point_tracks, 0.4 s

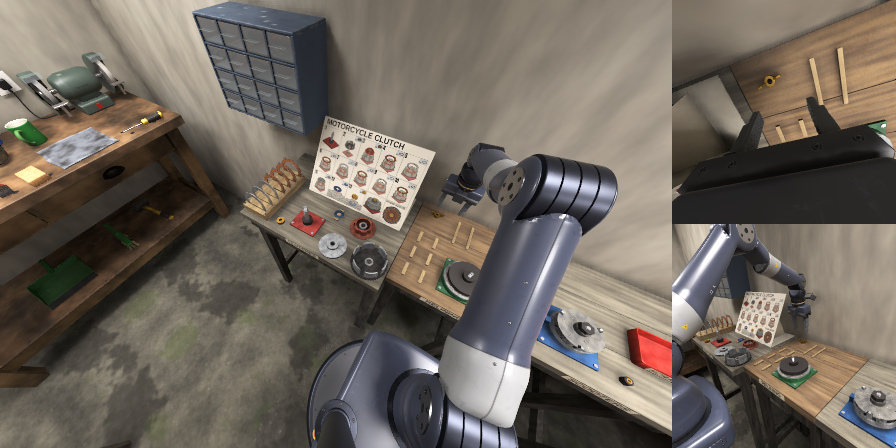R 404 -59 789, 2 52 85, 83 46 -30, 64. Base. Camera 715, 0 -58 -81
0: (465.9, 183.3, 0.687)
1: (438.0, 201.0, 0.802)
2: (461.7, 211.5, 0.777)
base: (0.000, 0.000, 0.000)

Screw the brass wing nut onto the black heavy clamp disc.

0: (454.5, 186.8, 0.748)
1: (429.4, 204.1, 0.860)
2: (452.3, 209.9, 0.844)
